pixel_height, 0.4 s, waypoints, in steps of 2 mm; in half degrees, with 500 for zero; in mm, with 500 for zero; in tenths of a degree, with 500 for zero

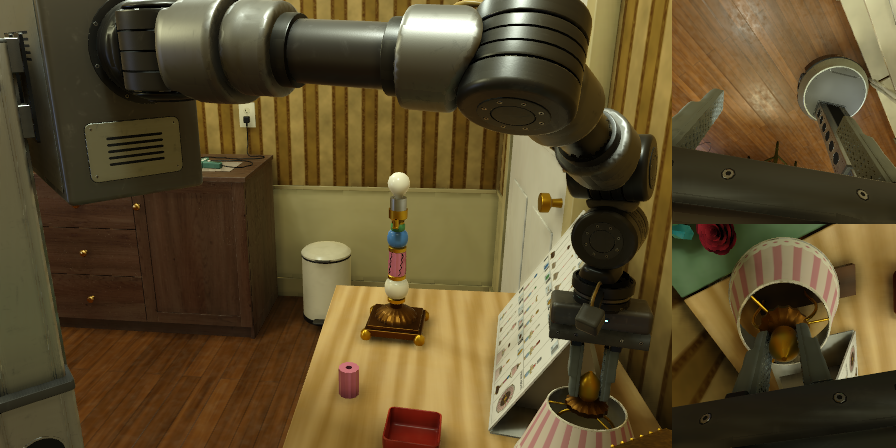R 319 428 639, 0 100 -1, -95 0 32, 25. L -406 91 1421, 0 100 0, 59 0 -81, 110. Base. Camera 1364, 0 31 95, 100 1 0

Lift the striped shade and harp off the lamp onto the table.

R587389466500500500476 L166080637 B500500500
